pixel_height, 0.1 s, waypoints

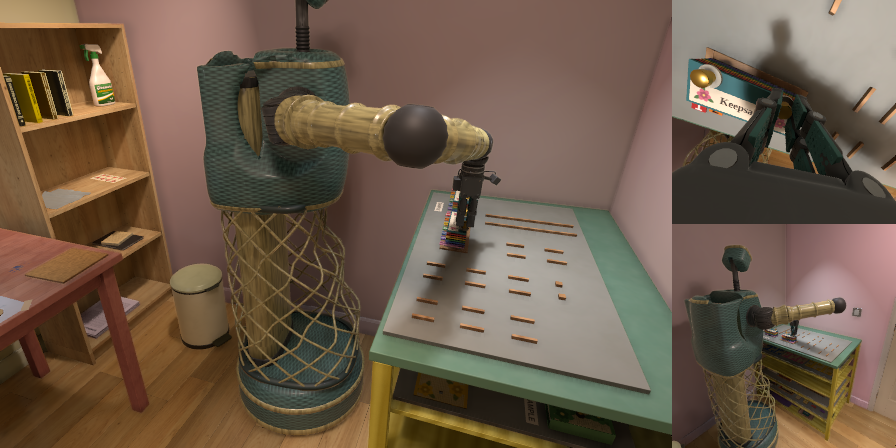R 394 525 1139, 0 100 0, -21 0 -98, 16. Base. Camera 632, 0 43 90, 100 0 0

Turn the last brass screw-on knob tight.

R465218106500529500491 B500500500
